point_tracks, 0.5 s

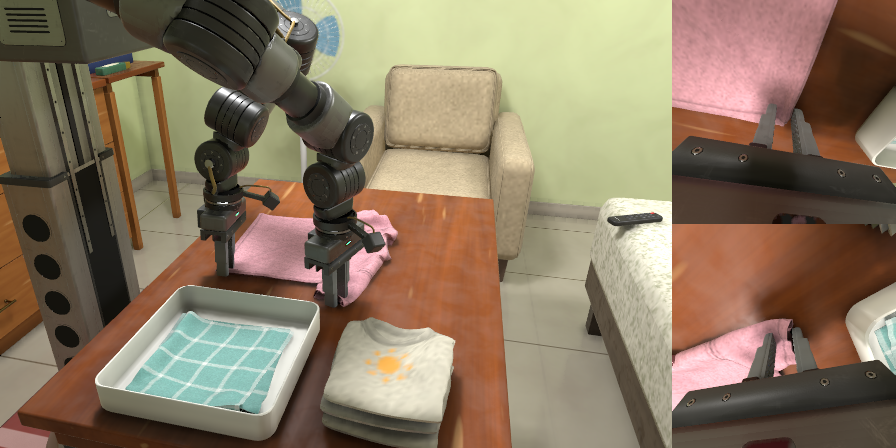R 1 120 887, 1 90 44, -55 38 -75, 23. L -206 78 973, -5 92 38, -16 37 -92, 21. Camera 510, 0 -90 -44
0: (334.3, 230.8, 0.834)
1: (342.2, 287.6, 0.903)
2: (328.4, 299.8, 0.871)
10: (222.9, 204.4, 0.927)
11: (220.8, 269.6, 0.954)
12: (228.5, 259.8, 0.991)

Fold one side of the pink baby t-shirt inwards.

0: (336.1, 231.3, 0.838)
1: (340.8, 290.3, 0.901)
2: (332.5, 297.6, 0.881)
10: (224.8, 204.8, 0.933)
11: (223.9, 267.7, 0.967)
12: (228.7, 261.6, 0.990)
